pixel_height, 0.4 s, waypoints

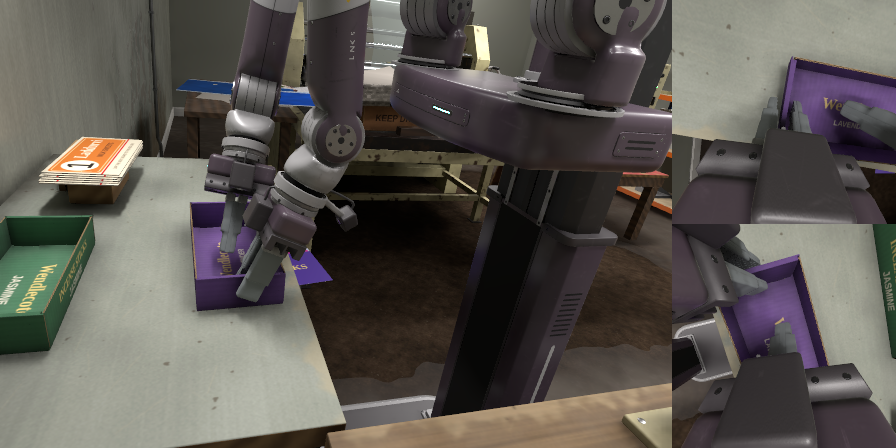R -123 309 579, -6 87 -49, -97 -17 -18, 0. L -79 322 500, -39 91 -14, -31 1 95, 20. Base. Camera 357, 5 41 91, 99 -11 0

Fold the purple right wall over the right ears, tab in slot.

R228266020500496501501 L248288028500500500488
